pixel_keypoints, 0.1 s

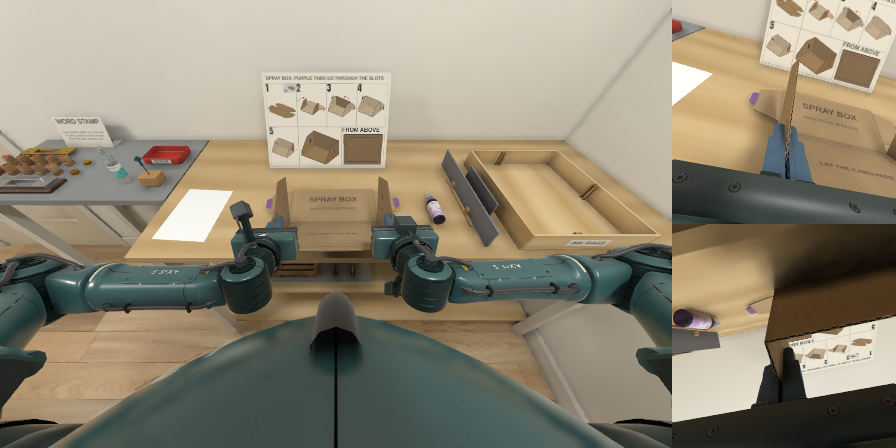R 120 -9 501, -3 -44 90, -100 2 -2, 2. L -131 -4 505, -3 -43 90, 100 -3 2, 2. Base. Head 0 49. Camera 1267, 0 -66 -75

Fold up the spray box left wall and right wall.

R568578538556513504550513504 L431581540445517505438517505 B500500500 E500499
